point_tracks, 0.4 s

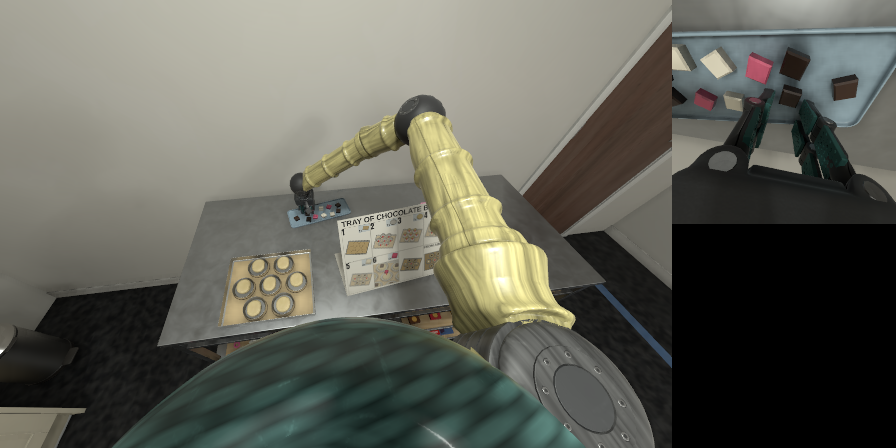R -139 -77 1089, -1 34 94, -100 2 -2, 35. Base. Head -20 50. Camera 1626, 0 -64 -77
0: (303.4, 195.9, 0.976)
1: (312.1, 207.0, 1.090)
2: (300.8, 207.2, 1.089)
base: (0.000, 0.000, 0.000)
head: (-0.349, 0.873)

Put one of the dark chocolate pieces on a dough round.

0: (303.2, 195.9, 0.977)
1: (310.2, 207.0, 1.090)
2: (302.4, 207.1, 1.089)
head: (-0.347, 0.872)
